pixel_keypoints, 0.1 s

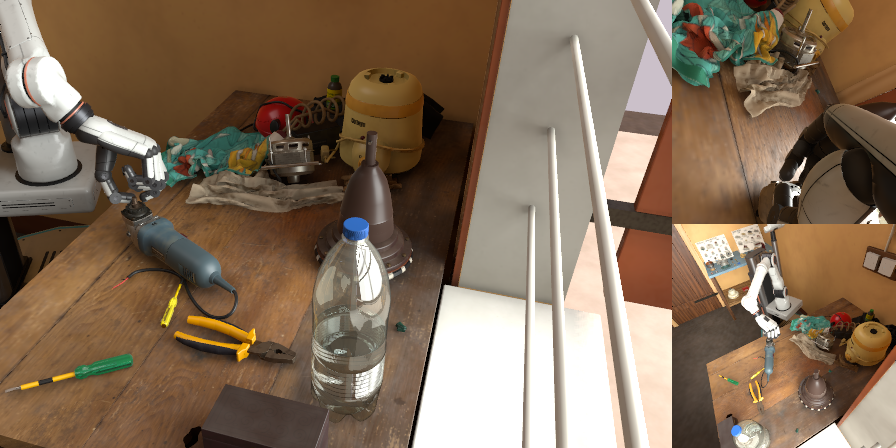R -398 -39 1251, 7 94 33, 92 -18 33, 0, tips 24 54 155, 26 80 157, 9 62 105, -14 57 93, -31 56 84. Base. Camera 1511, 3 -83 -56

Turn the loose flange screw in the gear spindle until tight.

Rt500502500i500497500m500500500r500501499l500500500 B500500500
